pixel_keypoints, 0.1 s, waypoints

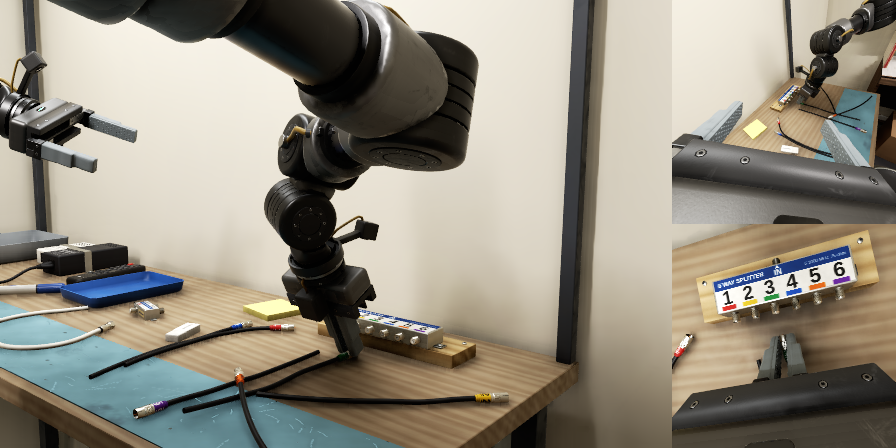R 17 160 907, 29 83 47, 77 9 -64, 9. L -325 -109 970, 95 32 -5, -19 44 -87, 110. Camera 305, 0 -99 -14

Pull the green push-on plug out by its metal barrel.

R485575501498677507525687494 L198346501252410501296363501
